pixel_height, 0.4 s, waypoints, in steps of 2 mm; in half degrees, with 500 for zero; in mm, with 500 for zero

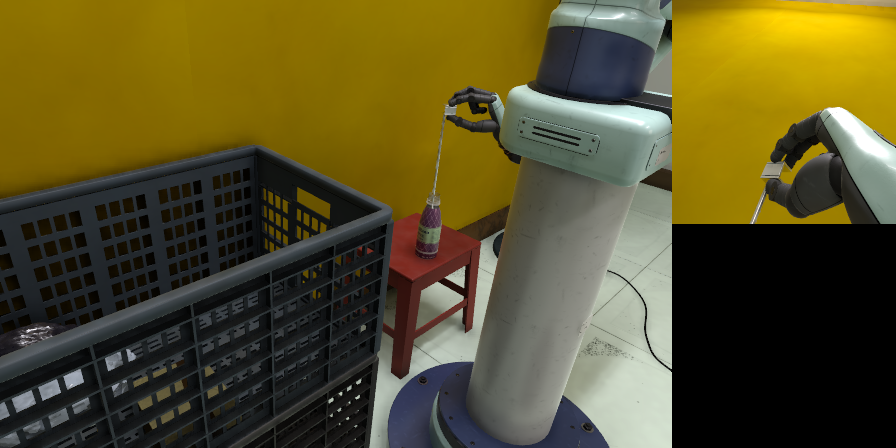R 271 267 1067, -98 1 20, -1 -100 -1, 16, tips 16 30 124, 24 61 125, 6 61 125, -10 43 56, -22 42 51. Camera 937, 2 47 88, 100 -4 0

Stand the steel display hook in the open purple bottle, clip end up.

R446139300499500495485t502516495i498492498m499493497r500500500l500500500
